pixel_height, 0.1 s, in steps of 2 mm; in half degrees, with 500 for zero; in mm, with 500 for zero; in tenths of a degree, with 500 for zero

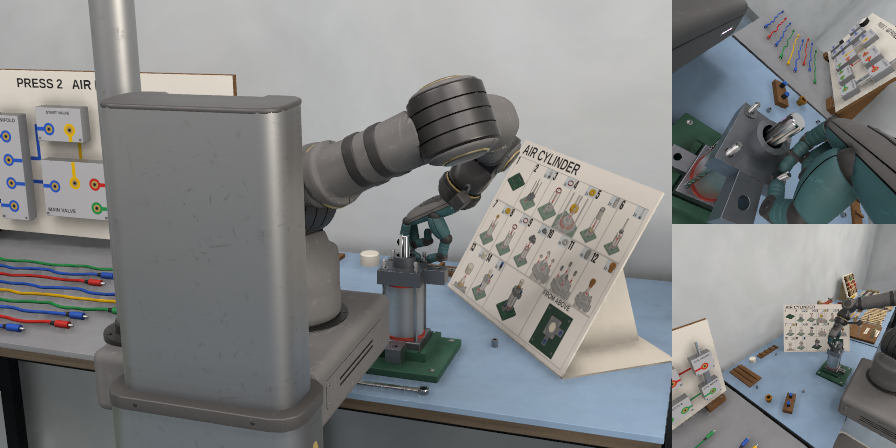R 122 470 1423, 0 100 0, -81 0 58, 4, tips 15 26 90, 15 49 92, 5 37 53. Base. Camera 1414, -1 27 96, 100 2 0

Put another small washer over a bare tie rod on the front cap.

R423261472500500500496t500502499i500498499m500500500
